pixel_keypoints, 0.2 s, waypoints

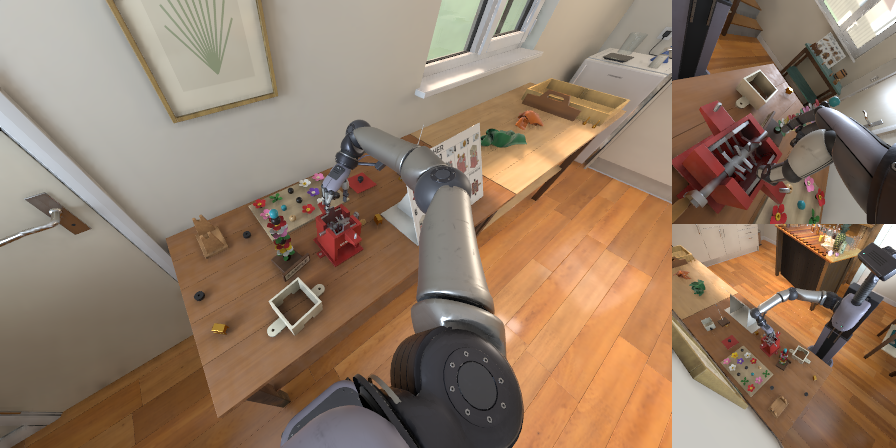R 1 -58 681, 1 68 74, -72 52 -46, 39, tips 12 4 104, 13 74 105, 5 36 62, -8 34 55. Base. Head -35 50. Camera 685, 0 -64 -77

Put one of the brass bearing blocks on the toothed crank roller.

R499416497507460500491476494t500500500i500501500m500501500r500500500 B500500500
